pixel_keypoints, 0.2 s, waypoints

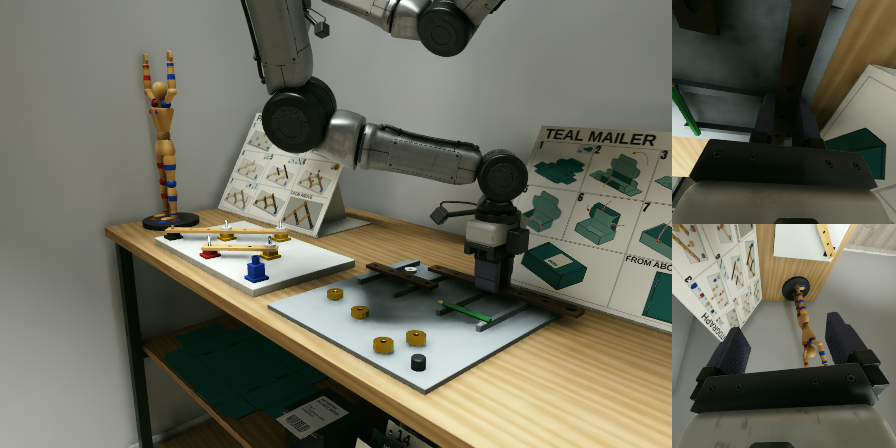R -128 -359 1139, -34 86 37, -50 16 -85, 94. L 254 91 846, 1 97 25, 75 -17 63, 23. Camera 336, -1 -97 -25

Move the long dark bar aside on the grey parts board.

R458170500 L660475501664577504645588497
